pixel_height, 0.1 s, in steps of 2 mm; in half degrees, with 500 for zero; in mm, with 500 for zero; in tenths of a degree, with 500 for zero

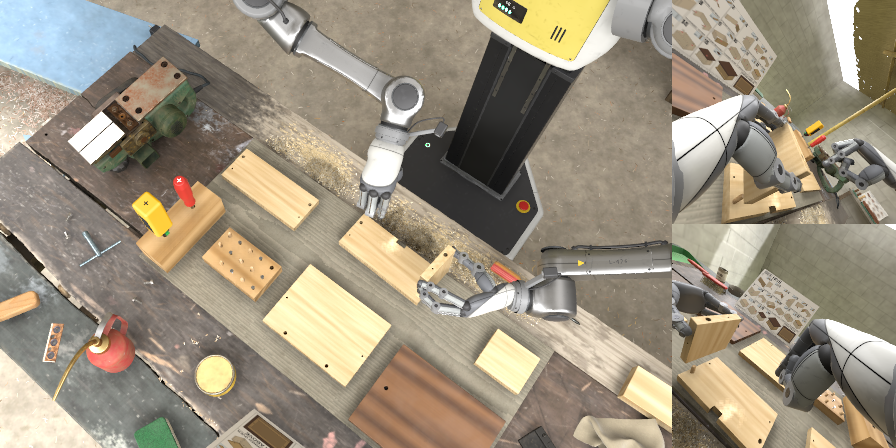R 108 1075 491, -4 94 -33, -37 -33 -87, 0, tips 23 48 87, 19 51 134, 6 48 81, -11 43 71. L 226 1098 381, -74 1 67, 67 2 74, 85, tips 10 -1 134, 25 -103 137, 7 -101 135, -11 -102 131. Base. Camera 2055, 2 92 40, 100 -2 0

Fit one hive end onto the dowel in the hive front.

R379212490t500500500i500502501m500500500r500500500 L438270471503497499486t503449492i499519502m499515498r500507500 B500500500
